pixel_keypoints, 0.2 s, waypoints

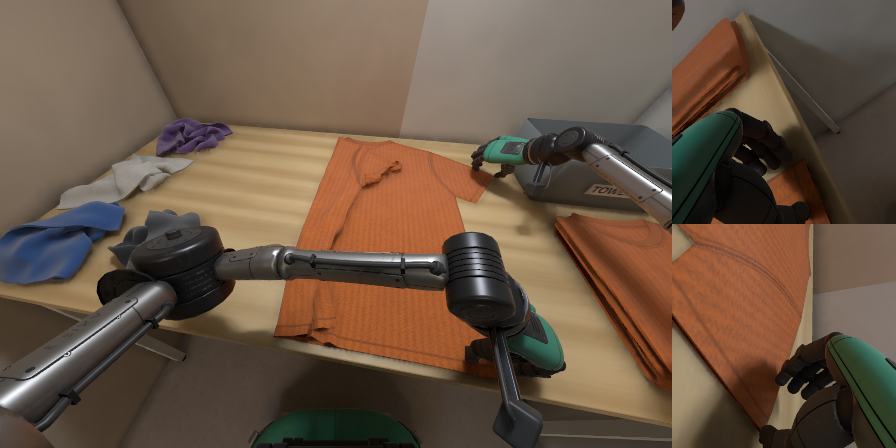R 440 -155 648, 32 19 93, -78 -50 37, 40, tips 15 19 125, 21 74 125, 4 75 126, -12 75 122, -28 77 109. L 231 201 328, 2 67 74, -98 -12 13, 40, tips 15 -19 125, 21 -74 125, 4 -75 125, -13 -75 121, -28 -77 109. Base. Head 0 34. Camera 401, 0 -67 -74

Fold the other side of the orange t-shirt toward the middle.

R665388499660424502641413497t500500500m500501500r500500500l500500500 L712668497633696500680710496t500500500i500499500r500500500l500501500 B500500500
